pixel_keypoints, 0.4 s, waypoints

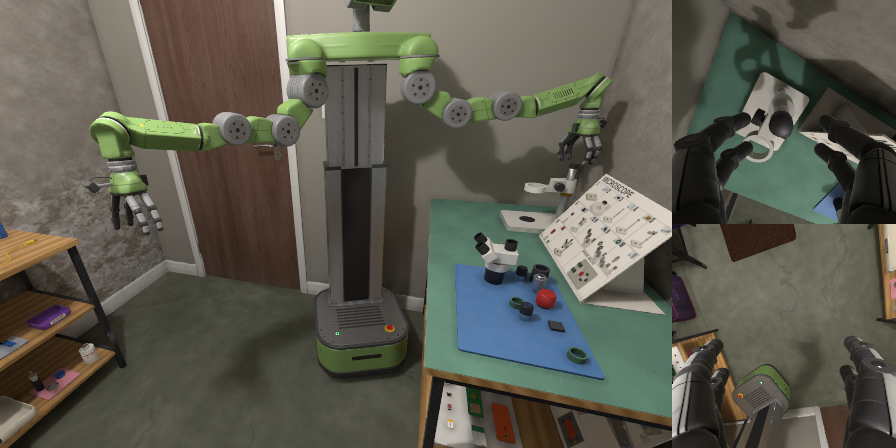R -549 5 863, 7 96 28, -86 -9 50, 126, tips 18 -74 147, 18 74 147, -18 74 147, -18 -74 147. L 920 -249 1194, 5 91 42, 21 40 -89, 73, tips 19 45 146, 18 -44 147, -18 -44 147, -18 44 147. Base. Camera 1348, -3 -91 -42

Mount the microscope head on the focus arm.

R291437500317505500288498500 L740351446757402438724400448t500501500i500500500m500500500r500500500 B500500500
